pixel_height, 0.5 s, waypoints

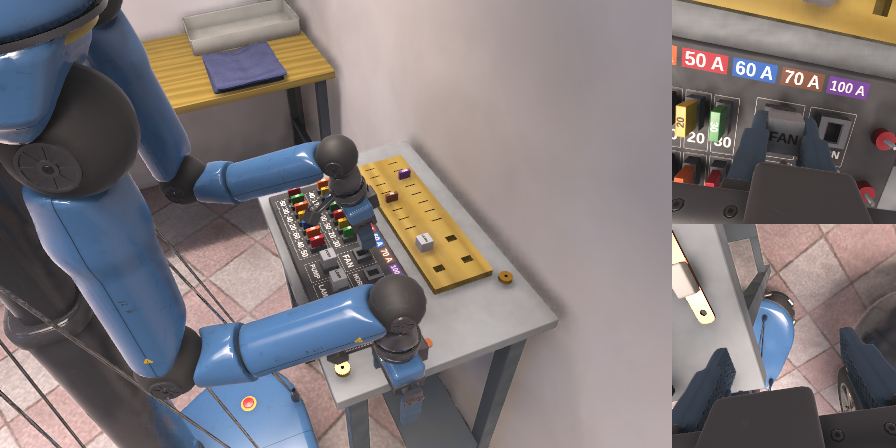R 45 739 390, 0 100 0, 34 0 -94, 94. L 11 716 714, 20 98 7, 34 0 -94, 28. Base. Camera 806, -5 69 73, 100 7 0

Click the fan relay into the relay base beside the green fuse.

R394386067 L360238084500500500472
